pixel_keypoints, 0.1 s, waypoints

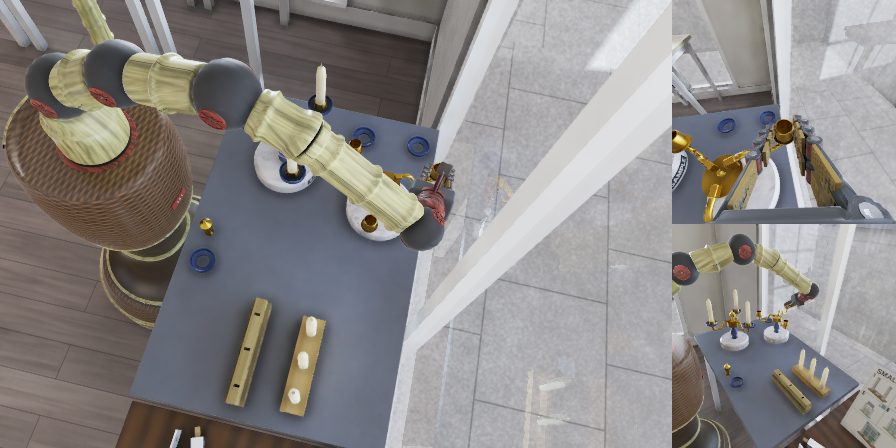R 234 -117 1188, 27 -46 85, 93 35 -11, 29. Camera 1247, 5 -39 -92

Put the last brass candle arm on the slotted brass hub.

R594454502592419502607427503
